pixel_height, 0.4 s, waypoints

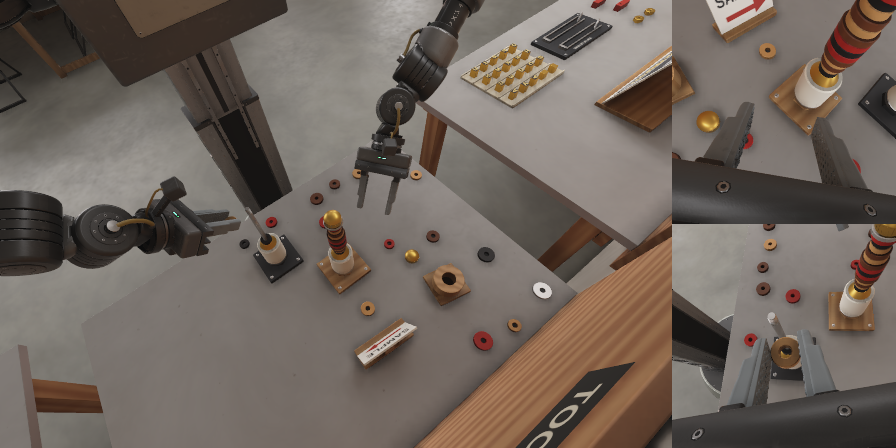R -260 488 317, 47 70 53, 76 -1 -65, 25. L 20 594 402, -24 71 -66, -94 0 34, 53. Base. Camera 756, -9 85 52, 99 11 0

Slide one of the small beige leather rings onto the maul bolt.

R231210270500497501475 L428216093499456499500 B500500500
